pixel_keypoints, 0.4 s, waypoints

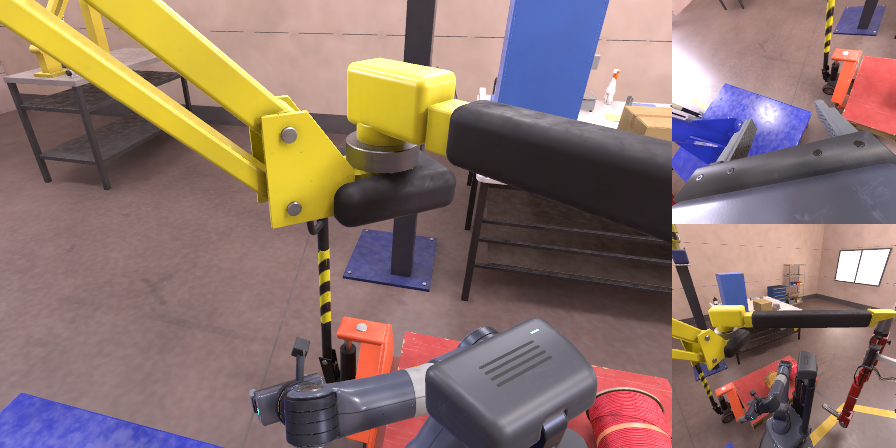R -103 302 810, -31 18 93, 93 -17 34, 87. Camera 1892, -1 -86 -51

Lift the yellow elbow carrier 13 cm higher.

R464736563443705576467695544
